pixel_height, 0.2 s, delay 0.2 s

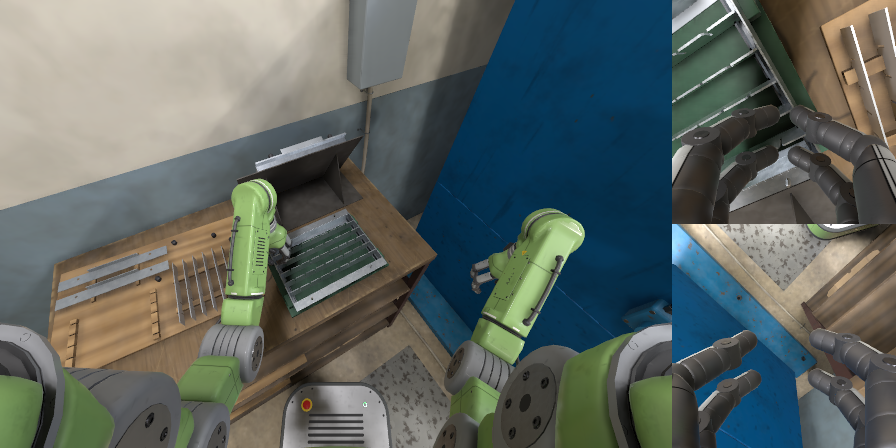R 418 661 287, 0 100 0, -97 0 22, 40, tips 18 -28 146, 18 28 147, -18 28 147, -18 -28 147. L -174 677 386, 1 100 0, -100 1 2, 7, tips 19 12 147, 18 -11 147, -18 -12 146, -18 11 146. Base. Head 0 53. Camera 768, 0 80 60, 100 -1 0

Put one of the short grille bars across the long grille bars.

R488285107500500500501t500500500i500500500m500500500r500500500 L249254090499454501501t500500500i500500500m500500500r500500500
